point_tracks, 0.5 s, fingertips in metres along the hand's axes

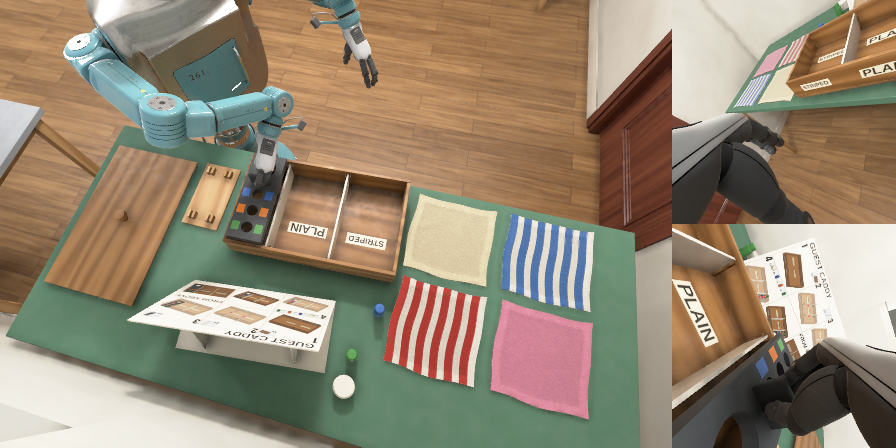R -216 -129 1059, -37 49 78, -3 84 -54, 4, tips 17 36 124, 21 56 125, 7 55 124. L 67 -466 1137, 4 37 93, -61 -72 32, 96, tips 15 12 123, 21 -106 124, 4 -106 125. Base. Camera 1063, -4 -37 -93
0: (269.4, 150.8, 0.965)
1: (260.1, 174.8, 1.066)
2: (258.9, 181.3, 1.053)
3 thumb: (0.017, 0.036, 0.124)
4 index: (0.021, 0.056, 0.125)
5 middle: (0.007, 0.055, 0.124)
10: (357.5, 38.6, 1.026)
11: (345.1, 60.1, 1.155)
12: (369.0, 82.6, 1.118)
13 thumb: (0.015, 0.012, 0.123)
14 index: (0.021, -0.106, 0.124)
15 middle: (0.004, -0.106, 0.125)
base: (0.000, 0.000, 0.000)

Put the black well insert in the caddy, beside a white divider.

0: (269.9, 152.1, 0.971)
1: (260.5, 176.4, 1.070)
2: (259.5, 181.8, 1.059)
3 thumb: (0.020, 0.062, 0.112)
4 index: (0.020, 0.041, 0.118)
5 middle: (0.005, 0.042, 0.116)
